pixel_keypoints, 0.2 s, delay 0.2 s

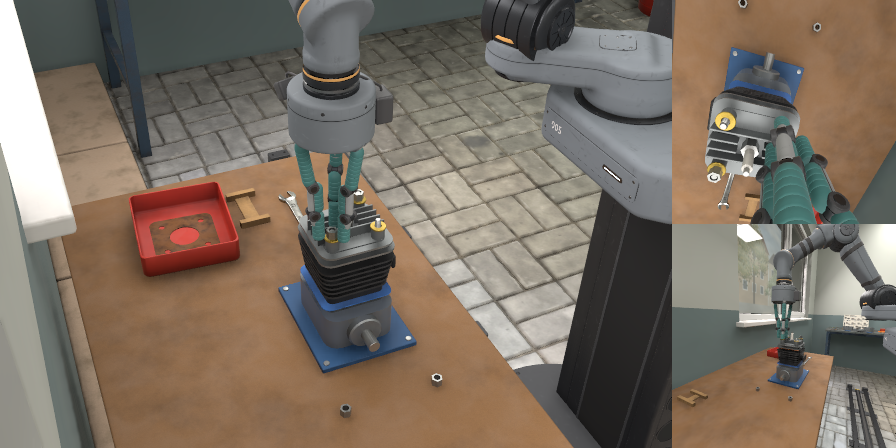R -5 3 1077, 0 79 61, -16 60 -78, 21. Base. Camera 852, 0 -80 -61

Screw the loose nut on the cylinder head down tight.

R495381500496495493495510508
